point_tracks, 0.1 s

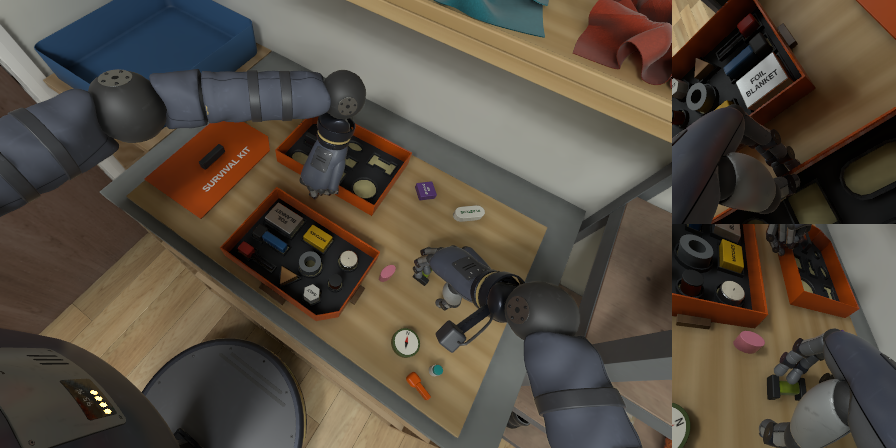R 172 112 595, -4 46 89, -39 -82 41, 45, tips 15 17 125, 24 77 126, 6 77 125, -10 41 66, -21 39 59. L -27 -90 718, 14 18 97, 52 -85 8, 0, tips 15 -39 124, 23 -53 125, 7 -53 124, -10 -40 58, -22 -40 53. Base. Camera 642, 4 -46 -89
0: (455.7, 261.3, 0.489)
1: (440.7, 302.3, 0.582)
2: (422.0, 269.4, 0.609)
3: (0.015, 0.017, 0.125)
4: (0.024, 0.077, 0.126)
5: (0.006, 0.077, 0.125)
6: (-0.010, 0.041, 0.066)
7: (-0.021, 0.039, 0.059)
10: (310.3, 161.2, 0.601)
11: (324.7, 177.2, 0.719)
12: (319.8, 185.0, 0.717)
13: (0.015, -0.039, 0.124)
14: (0.023, -0.053, 0.125)
15: (0.007, -0.053, 0.124)
16: (-0.010, -0.040, 0.058)
17: (-0.022, -0.040, 0.053)
base: (0.000, 0.000, 0.000)

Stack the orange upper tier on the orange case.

0: (461.0, 252.0, 0.495)
1: (442.9, 294.6, 0.588)
2: (429.3, 260.7, 0.616)
6: (-0.010, 0.041, 0.065)
10: (310.1, 158.9, 0.594)
11: (324.9, 175.0, 0.712)
12: (319.9, 183.1, 0.710)
13: (0.018, -0.064, 0.113)
14: (0.020, -0.040, 0.120)
15: (0.006, -0.044, 0.119)
16: (-0.010, -0.041, 0.057)
17: (-0.021, -0.041, 0.052)
